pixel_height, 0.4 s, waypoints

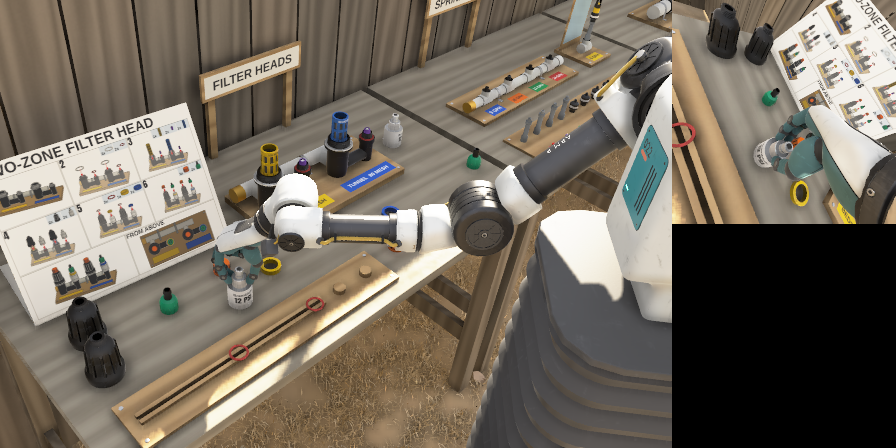R -127 917 914, 1 100 0, -98 1 19, 24, tips 15 25 124, 24 63 125, 6 65 125, -10 40 66, -21 39 59. Base. Camera 987, 4 65 76, 100 -6 0

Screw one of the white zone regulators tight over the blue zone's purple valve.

R238276068500500500483t502520494i499492498m500490497r500500495l501500497
